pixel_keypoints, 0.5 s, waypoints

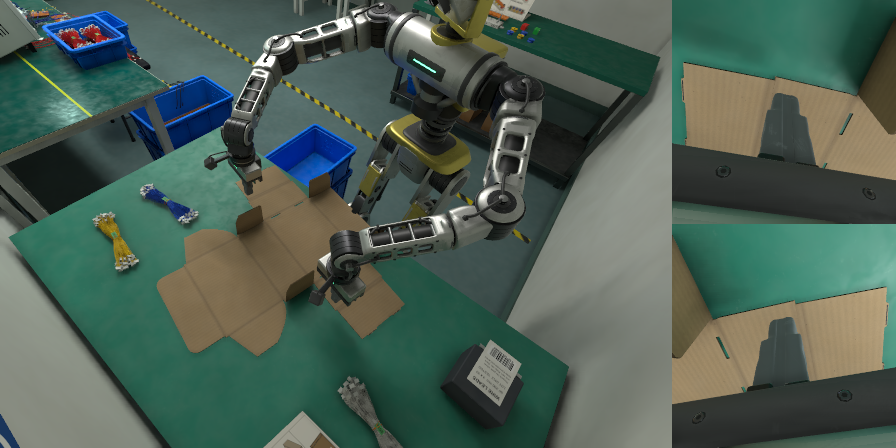R -261 -101 959, -10 60 79, -62 -66 42, 0. L 1 176 778, -9 61 79, -63 -65 43, 0. Base. Camera 787, 9 -60 -79

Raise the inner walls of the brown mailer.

R410371591416418583414413582 L554603501540630501545639501 B500500500
